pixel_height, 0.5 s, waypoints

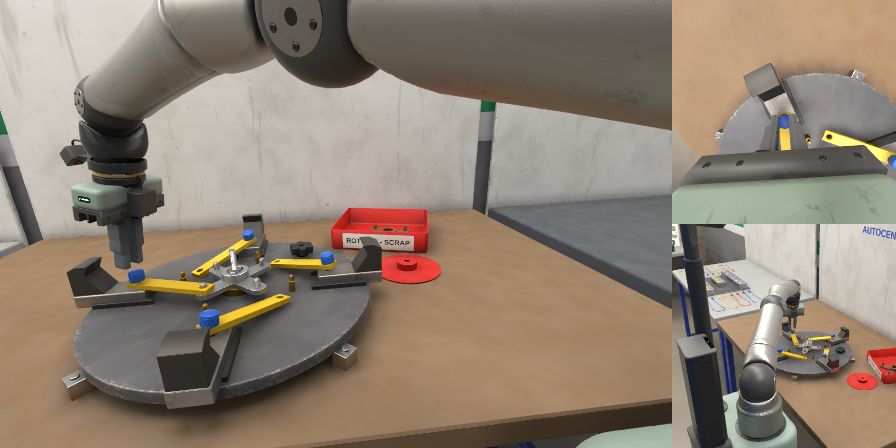R -327 185 466, -15 99 4, 24 0 97, 13. Camera 287, -1 30 95, 100 5 0

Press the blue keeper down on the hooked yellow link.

R130265089500500500487
